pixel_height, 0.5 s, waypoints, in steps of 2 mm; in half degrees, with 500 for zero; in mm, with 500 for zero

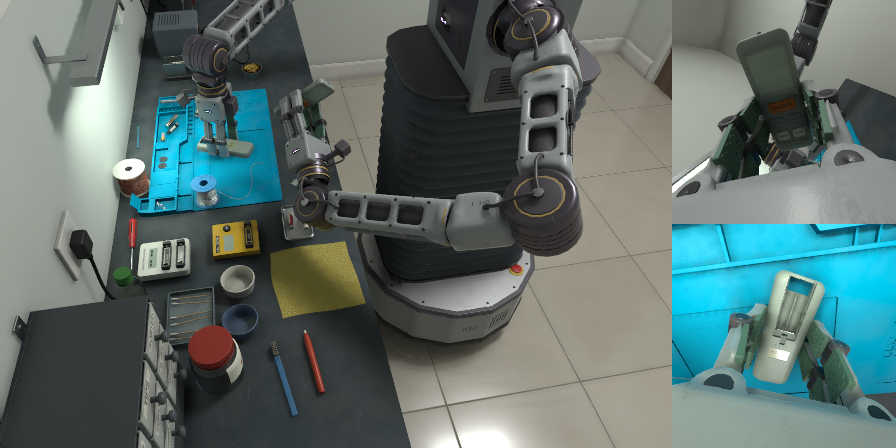R -275 791 991, -1 100 0, 23 0 97, 49. L -71 622 890, -17 -34 93, 61 70 37, 49. Camera 1573, 0 74 67, 100 0 0

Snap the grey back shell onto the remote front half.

R222139394500500500490 L300107476500499499491
